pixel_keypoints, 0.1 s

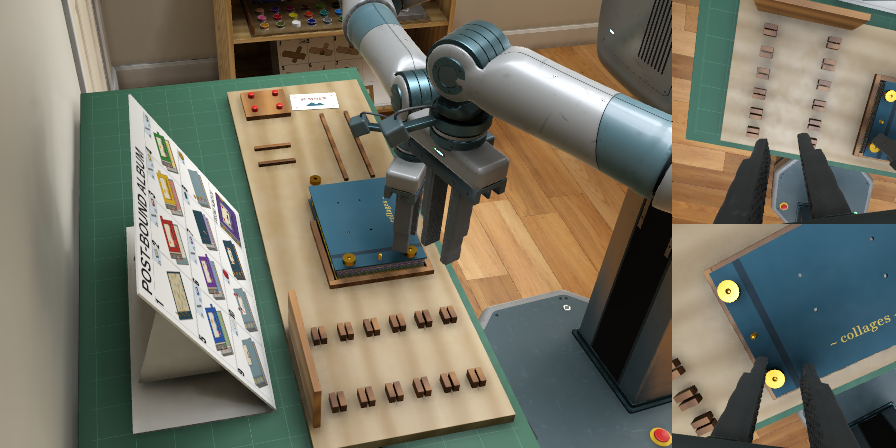R 109 18 1263, -3 75 66, 37 -61 70, 34. L 131 25 1005, -3 75 66, -54 -57 62, 29. Base. Camera 924, 3 -75 -66

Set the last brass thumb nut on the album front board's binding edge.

R550390525547495523542464524 L615415500591511500615545500 B500500500
